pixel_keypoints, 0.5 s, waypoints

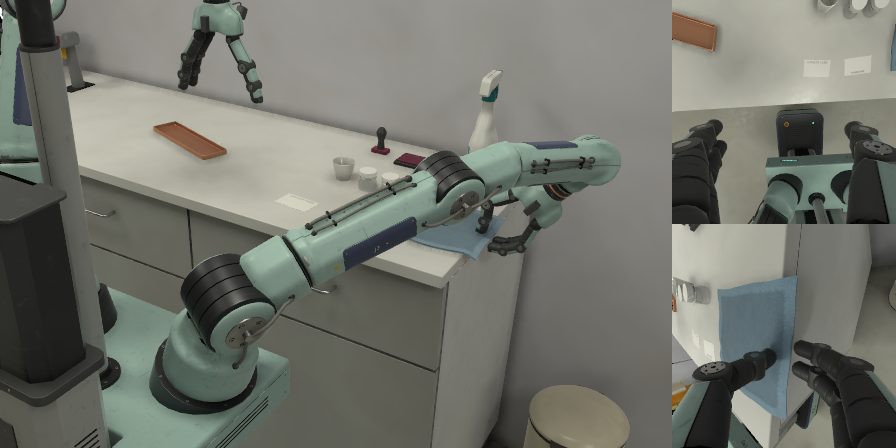R 332 21 1599, -55 51 66, 66 75 -2, 21, tips 0 -21 176, 15 22 178, -15 22 178. L -243 -291 1578, -2 89 46, 86 25 -44, 152, tips 0 92 177, 15 -91 178, -15 -91 178. Camera 766, 2 -89 -46

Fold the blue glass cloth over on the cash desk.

R691465500647502500655517500t500507500i500493500m500493500 L382208500
